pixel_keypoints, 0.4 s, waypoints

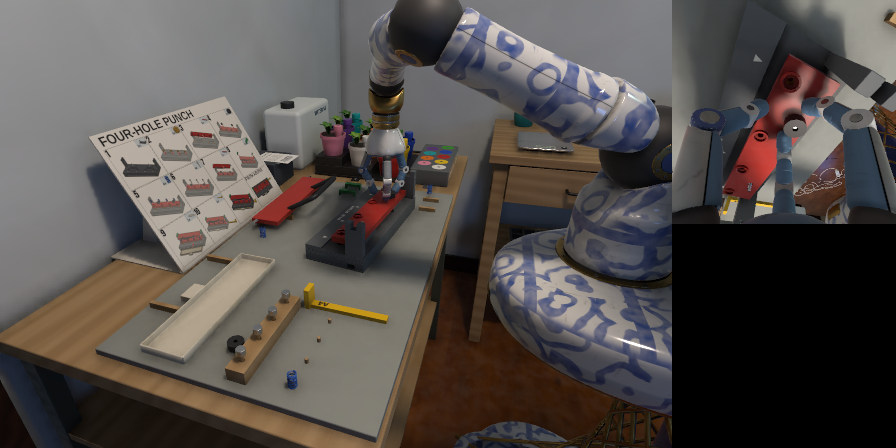R 113 -79 973, 3 90 44, 87 19 -46, 38, tips 0 -26 146, 25 15 147, -23 13 147. Base. Camera 453, -3 -89 -45

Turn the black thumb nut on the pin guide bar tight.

R548373498537450478557446519t500501500i499499500m500500500 B500500500
